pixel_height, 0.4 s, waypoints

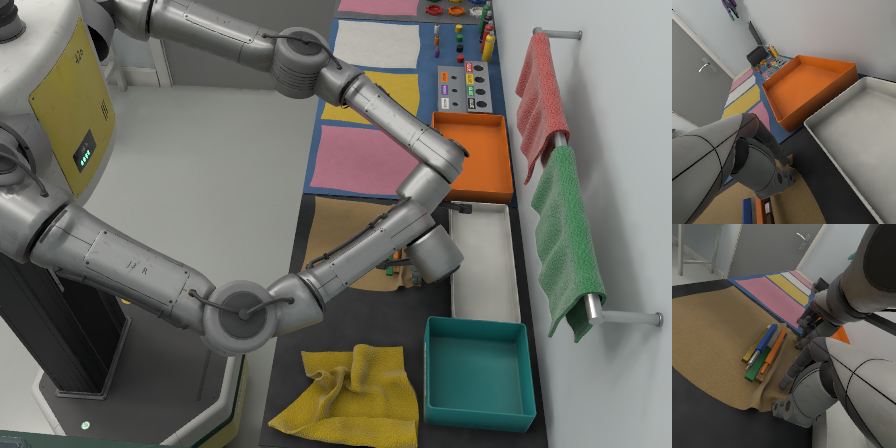R 158 1020 728, 0 100 2, 12 -2 99, 7, tips 16 33 134, 17 66 135, 7 47 80, -11 43 71. L 180 1021 872, 0 100 2, -11 2 -99, 0, tips 17 -40 133, 17 -64 134, 7 -47 72, -11 -45 64. Base. Camera 1036, 0 77 64, 100 0 0

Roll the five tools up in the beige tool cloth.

R415269015500500500493t501507500i501495501m500500501r500500501 L420218015500500500501t500498499i500502500m500500500r500501500 B500500500
